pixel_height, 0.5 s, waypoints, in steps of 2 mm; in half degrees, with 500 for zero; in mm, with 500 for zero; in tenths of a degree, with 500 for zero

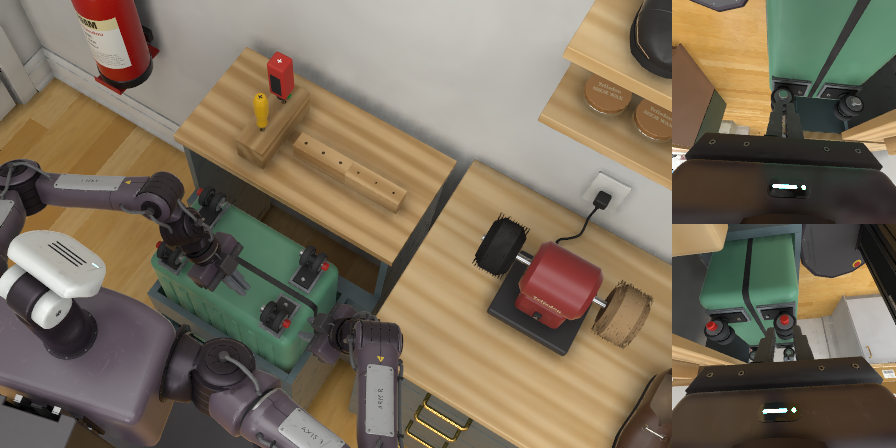R -5 1568 471, -52 79 32, -53 0 -85, 25. L -145 1566 558, 50 82 -29, 51 0 86, 4. Base. Camera 2448, 3 91 41, 100 -3 0

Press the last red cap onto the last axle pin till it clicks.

R316322476500500500526 L231270477500500500546 B500500500
